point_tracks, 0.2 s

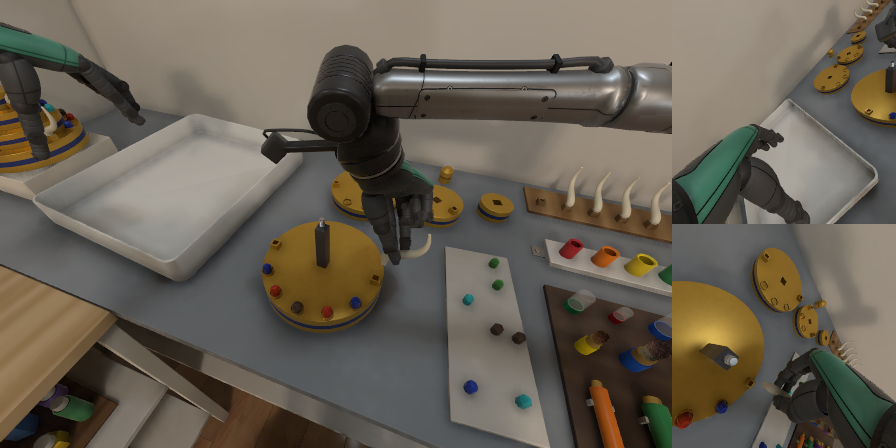R 83 37 378, 23 93 28, 44 -35 82, 6, tips 15 38 124, 24 58 125, 7 58 125, -10 42 56, -22 42 51. L -328 -124 369, -1 70 72, -57 58 -58, 96, tips 15 12 123, 21 -106 124, 4 -106 125, -13 -107 122, -28 -104 102. Base. Head -3 31. Camera 405, 1 -70 -72
0: (379.5, 163.4, 0.345)
1: (392.9, 254.2, 0.368)
2: (397.7, 246.1, 0.389)
3: (0.015, 0.038, 0.124)
4: (0.024, 0.058, 0.125)
5: (0.007, 0.058, 0.125)
6: (-0.010, 0.042, 0.056)
7: (-0.022, 0.042, 0.051)
10: (17.9, 21.2, 0.283)
11: (39.1, 149.1, 0.335)
12: (133.6, 115.2, 0.403)
13: (0.015, 0.012, 0.123)
14: (0.021, -0.106, 0.124)
15: (0.004, -0.106, 0.125)
16: (-0.013, -0.107, 0.122)
17: (-0.028, -0.104, 0.102)
base: (0.000, 0.000, 0.000)
head: (-0.052, 0.540)

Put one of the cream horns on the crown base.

0: (373.1, 175.4, 0.353)
1: (384.0, 263.4, 0.377)
2: (389.0, 257.2, 0.393)
3: (0.018, 0.058, 0.116)
4: (0.022, 0.047, 0.122)
5: (0.006, 0.049, 0.120)
6: (-0.011, 0.042, 0.057)
7: (-0.021, 0.042, 0.051)
10: (18.2, 21.4, 0.283)
11: (39.4, 149.2, 0.335)
12: (133.8, 115.3, 0.403)
